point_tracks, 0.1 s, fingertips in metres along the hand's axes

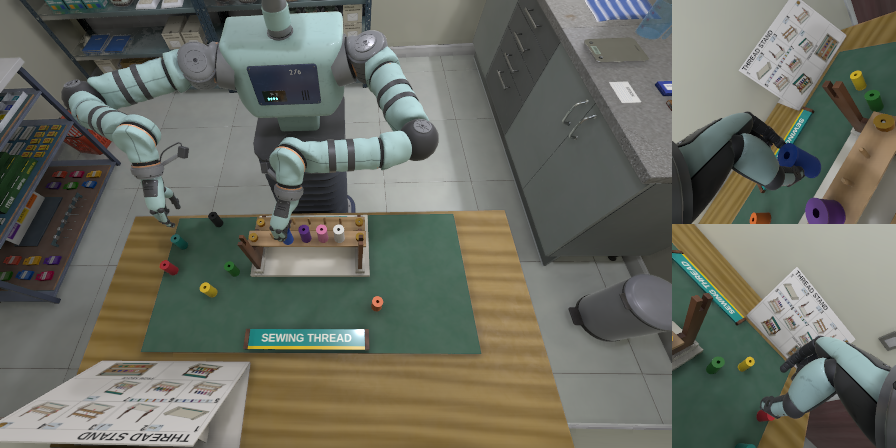R -411 -23 772, 5 47 88, -1 88 -47, 25, tips 13 13 104, 12 65 105, 5 36 62. L -130 22 775, 5 48 88, 30 -85 44, 14, tips 13 -21 104, 12 -56 105, 6 -38 53. Base. Camera 913, -5 -48 -88
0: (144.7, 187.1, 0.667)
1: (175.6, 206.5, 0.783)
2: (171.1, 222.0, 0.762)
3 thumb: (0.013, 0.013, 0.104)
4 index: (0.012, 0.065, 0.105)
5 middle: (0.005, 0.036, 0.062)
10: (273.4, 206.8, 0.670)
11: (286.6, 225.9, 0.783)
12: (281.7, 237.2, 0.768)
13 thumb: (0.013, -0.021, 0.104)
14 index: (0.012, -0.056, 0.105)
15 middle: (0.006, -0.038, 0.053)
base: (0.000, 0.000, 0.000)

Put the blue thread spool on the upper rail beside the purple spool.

0: (144.8, 187.1, 0.667)
1: (175.7, 206.4, 0.783)
2: (171.1, 222.1, 0.762)
3 thumb: (0.013, 0.012, 0.104)
10: (272.0, 197.9, 0.690)
11: (283.6, 219.6, 0.800)
12: (281.4, 226.2, 0.791)
13 thumb: (0.014, -0.038, 0.099)
14 index: (0.015, -0.039, 0.100)
